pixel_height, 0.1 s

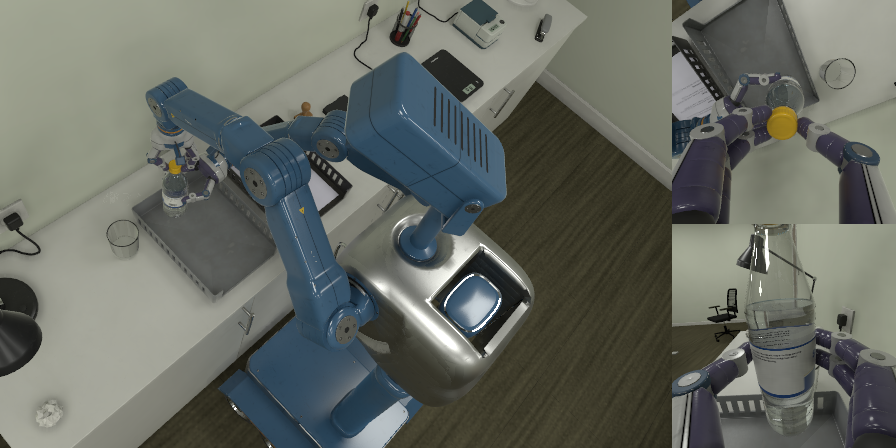R -114 1293 794, -68 0 -73, -73 1 68, 53, tips 0 -36 145, 12 35 146, -12 35 146. L -119 1171 787, 3 100 1, -95 3 -32, 22, tips 0 20 145, 12 -20 146, -12 -19 146. Camera 1501, 20 85 49, 97 -23 0

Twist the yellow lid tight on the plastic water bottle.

R176189209500500500485t500526493i500480495m500479495 L173163331500512500484t500475488i500520492m500518493
